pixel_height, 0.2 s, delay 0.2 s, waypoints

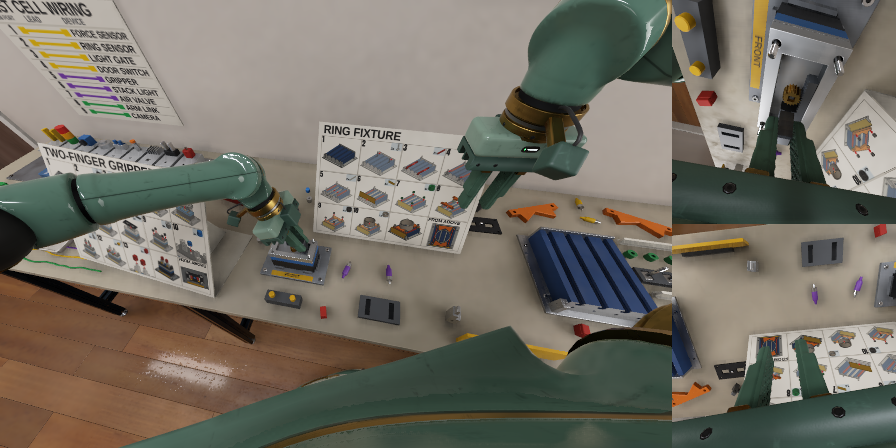R 220 256 244, 0 100 0, -100 0 5, 24. L -83 452 287, 42 90 -10, 18 2 98, 14. Base. Camera 551, 0 80 61, 100 0 0

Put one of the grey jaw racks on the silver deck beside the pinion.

R476194294500512500500 L300243099500500500515 B500500500
